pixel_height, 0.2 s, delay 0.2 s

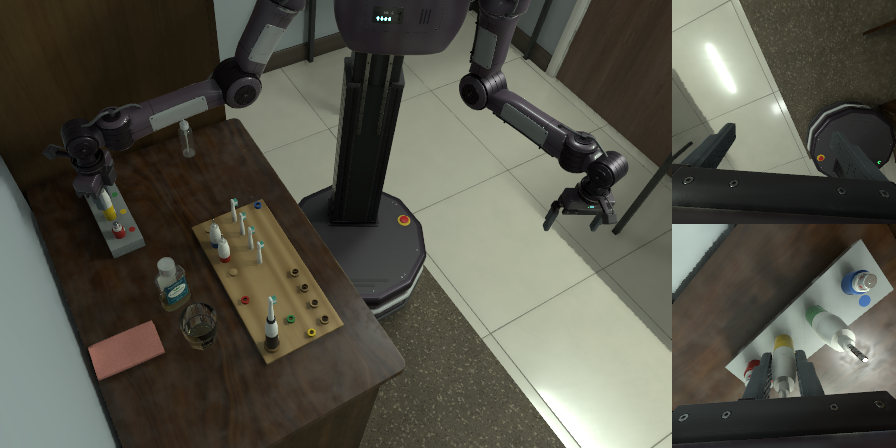R -477 1157 894, 0 100 0, 11 0 99, 26. L 661 1149 870, 0 100 0, -100 0 -4, 110. Base. Camera 1256, 6 80 59, 100 -7 0

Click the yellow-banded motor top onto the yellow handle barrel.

R103200095500500500515 L569225106 B500500500
